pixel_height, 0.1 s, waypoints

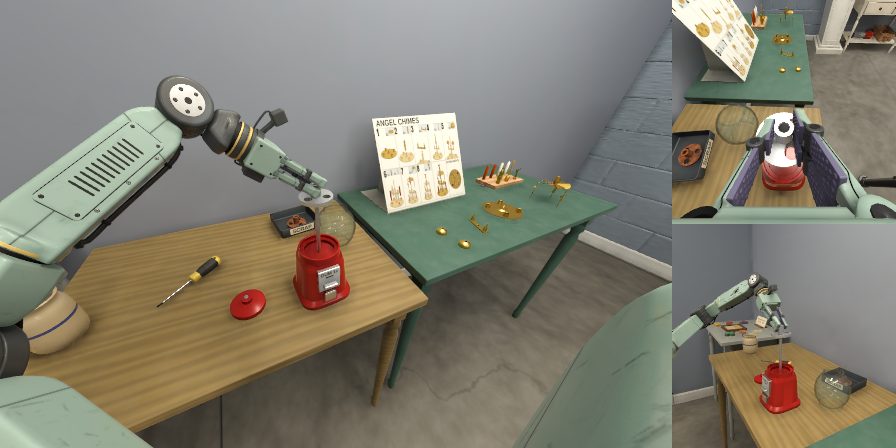R -51 193 455, 71 62 34, 44 0 -90, 22. Base. Camera 521, 0 55 84, 100 0 0

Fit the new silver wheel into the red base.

R313201281500499500488 B500500500
